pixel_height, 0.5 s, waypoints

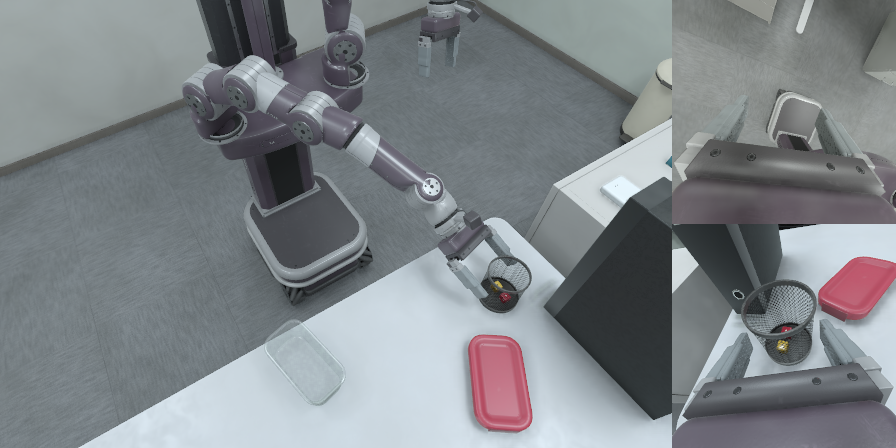R 279 785 422, 61 47 -63, -72 0 -70, 94. L 226 677 981, 2 96 -30, -76 -18 -63, 94. Camera 843, -5 81 58, 100 6 0

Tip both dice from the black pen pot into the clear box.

R502285045500500499494 L437065165
